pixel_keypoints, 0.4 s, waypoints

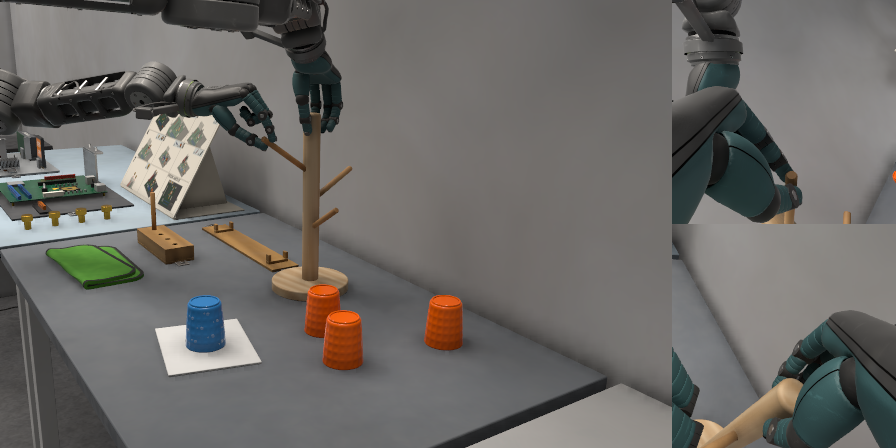R -41 -168 1204, -2 96 28, 39 -25 89, 21, tips 15 29 124, 22 67 125, 3 64 124, -12 61 121. L -117 -141 1168, 66 75 10, -71 58 40, 0, tips 15 -37 124, 16 -57 125, 6 -45 64, -10 -42 57. Base. Camera 1262, 2 -96 -27

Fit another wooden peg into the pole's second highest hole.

R476247500472355506478352495t501524492i499482494m501493497r500500500 L384294503t501492498i501507498m500500500r500501500 B500500500
